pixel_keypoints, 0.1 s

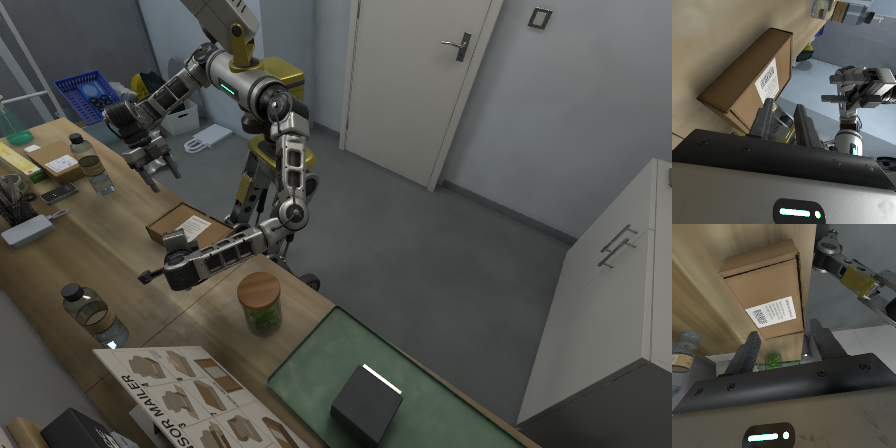R -511 -128 987, 31 79 53, 48 -60 63, 69. L -427 43 894, -43 -31 85, -13 -91 -40, 30. Base. Camera 1602, 7 -69 -72

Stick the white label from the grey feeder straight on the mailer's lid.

done
